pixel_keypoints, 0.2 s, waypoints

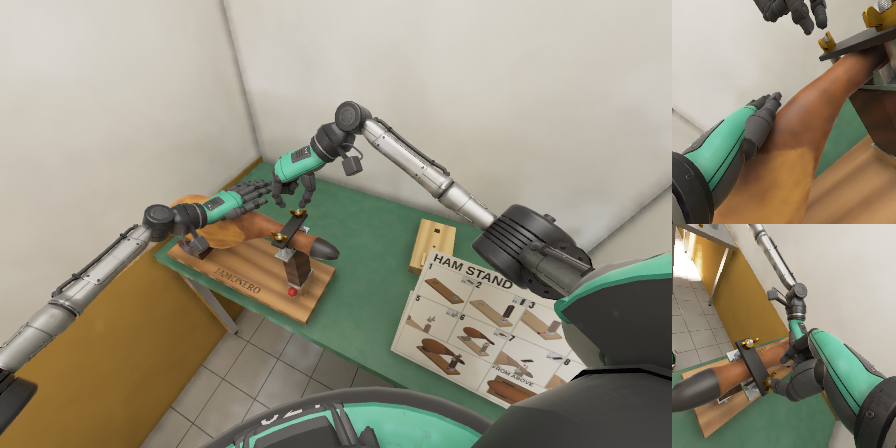R -97 -47 571, -15 64 75, -98 2 -22, 15, tips 15 25 125, 15 67 126, 6 43 74, -10 40 66, -22 39 60. L -227 -13 696, 31 34 89, -57 81 -11, 28, tips 50 -106 74, 27 -144 97, 4 -153 102, -18 -145 98, -40 -123 86. Base. Head -16 48. Camera 725, 0 -67 -74

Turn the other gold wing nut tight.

R456399510462465507450468505t500503499i500496499m500500500r500500500l500500500 L386473519410510517423486517t501501501i500501500m500500501r501500500 B500500500
